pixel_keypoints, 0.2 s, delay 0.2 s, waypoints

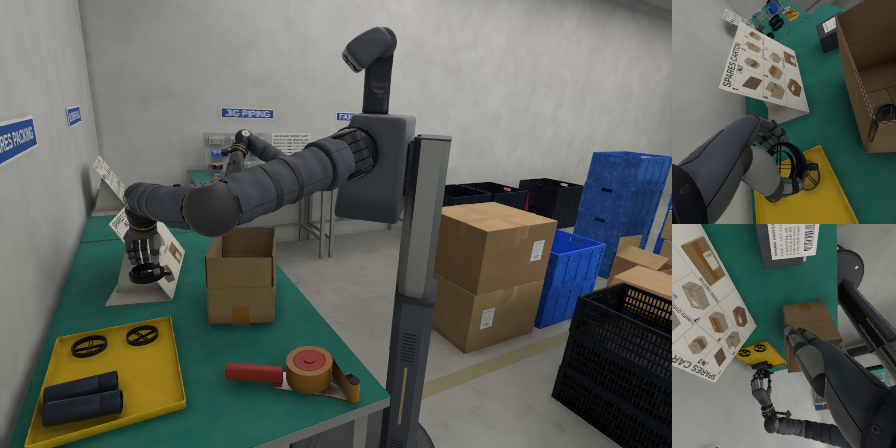R -423 -165 1337, -47 34 -81, 35 92 18, 30, tips 56 104 74, 27 144 97, 4 153 102, -18 145 98, -40 121 88. L -474 110 983, 2 97 24, 56 19 -81, 59, tips 15 -8 125, 22 -78 125, 4 -86 125, -13 -85 122, -28 -79 110. Base. Camera 625, 5 -95 -30

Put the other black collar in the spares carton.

R403418500379421501382437499t500500500i501499501m500499501r500500500l499503496 L344459568348527567350518559t500457489i498522496m500515497r502510499l500500500 B500500500
